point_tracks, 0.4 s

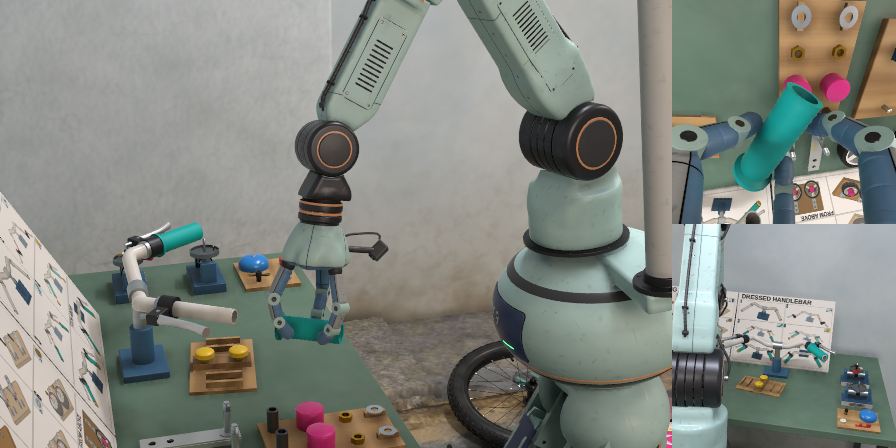R -37 145 1414, -9 99 12, -24 10 -97, 41, tips 0 -29 147, 23 14 147, -25 15 146. Base. Camera 733, -1 -94 -33
0: (316.4, 242.4, 1.399)
1: (314.2, 324.0, 1.444)
2: (302.3, 332.8, 1.385)
3: (0.000, -0.029, 0.147)
4: (0.023, 0.014, 0.147)
5: (-0.025, 0.015, 0.146)
base: (0.000, 0.000, 0.000)

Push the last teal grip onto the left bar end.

0: (301.8, 235.8, 1.374)
1: (299.6, 321.5, 1.410)
2: (283.6, 326.9, 1.354)
4: (0.023, 0.013, 0.146)
5: (-0.025, 0.014, 0.146)
